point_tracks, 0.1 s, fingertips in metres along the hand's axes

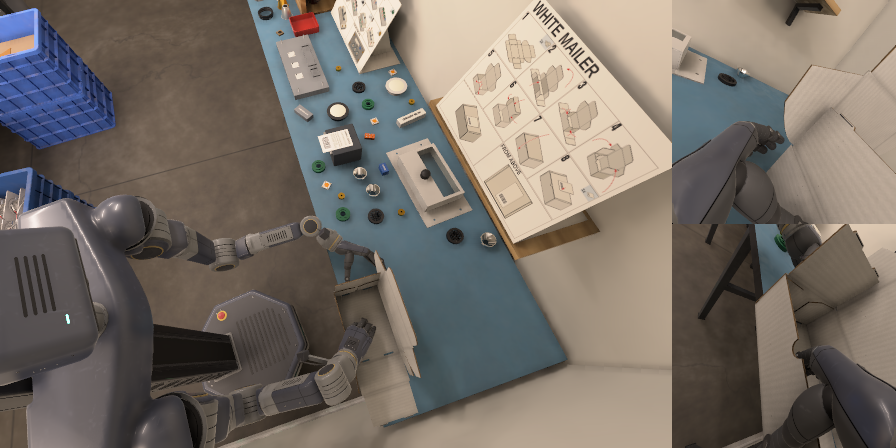R 57 357 940, 18 46 87, 35 -86 38, 96, tips 15 -12 123, 21 102 125, 4 107 125, -13 107 122, -28 104 102. L 94 169 967, 30 95 -5, -95 29 -9, 96, tips 14 13 122, 21 -104 124, 4 -104 125, -12 -105 122, -28 -103 103. Base. Camera 1824, -2 -38 -93
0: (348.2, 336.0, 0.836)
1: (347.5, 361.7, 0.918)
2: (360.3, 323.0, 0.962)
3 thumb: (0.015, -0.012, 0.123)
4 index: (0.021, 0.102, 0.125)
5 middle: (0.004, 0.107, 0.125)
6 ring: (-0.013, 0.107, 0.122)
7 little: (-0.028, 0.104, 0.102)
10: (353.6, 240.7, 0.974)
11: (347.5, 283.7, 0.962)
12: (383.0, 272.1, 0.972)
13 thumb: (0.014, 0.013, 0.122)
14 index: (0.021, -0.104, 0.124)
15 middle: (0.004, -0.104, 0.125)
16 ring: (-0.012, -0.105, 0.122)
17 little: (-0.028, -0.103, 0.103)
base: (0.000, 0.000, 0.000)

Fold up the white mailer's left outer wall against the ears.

0: (348.6, 334.9, 0.848)
1: (347.4, 360.9, 0.927)
2: (358.8, 325.7, 0.973)
4 index: (0.024, 0.091, 0.128)
10: (346.3, 242.5, 0.974)
11: (347.5, 286.0, 0.961)
12: (380.2, 268.4, 0.977)
13 thumb: (0.019, 0.008, 0.123)
14 index: (0.021, -0.103, 0.125)
15 middle: (0.004, -0.103, 0.125)
17 little: (-0.028, -0.102, 0.103)
